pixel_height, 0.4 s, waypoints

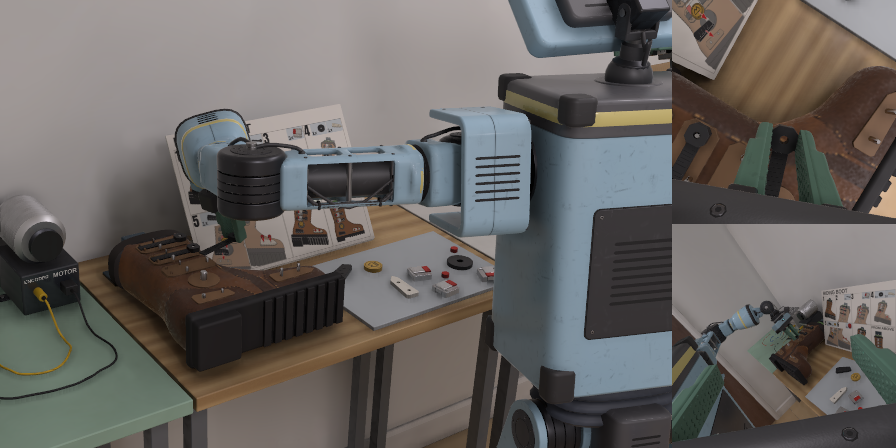R 578 493 1896, -99 7 -14, -11 35 93, 110. L -144 809 1688, 19 96 22, 80 -1 -60, 21. Base. Camera 978, 2 42 91, 100 -5 0

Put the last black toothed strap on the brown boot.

R632047486500500500500 L206243148500534500491 B500500500
